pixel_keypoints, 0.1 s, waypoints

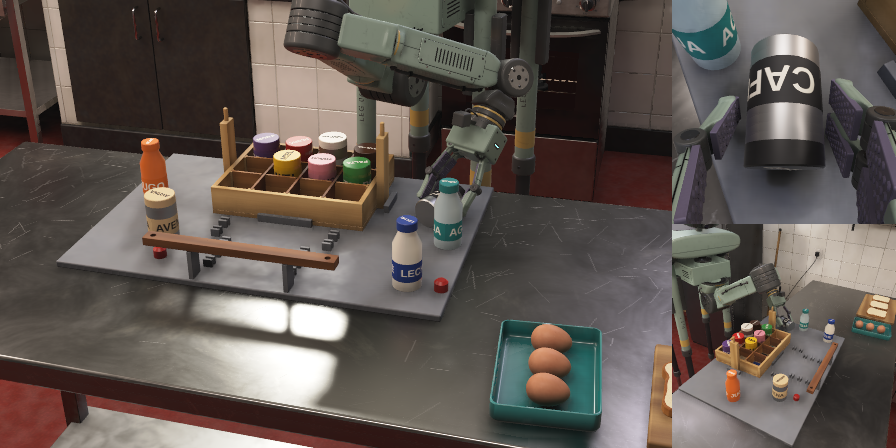R 190 -41 1806, -46 88 -13, -74 -29 61, 64. Base. Camera 1738, -3 -88 -47

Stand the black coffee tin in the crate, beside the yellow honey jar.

R638375500622471503593456497 B500500500
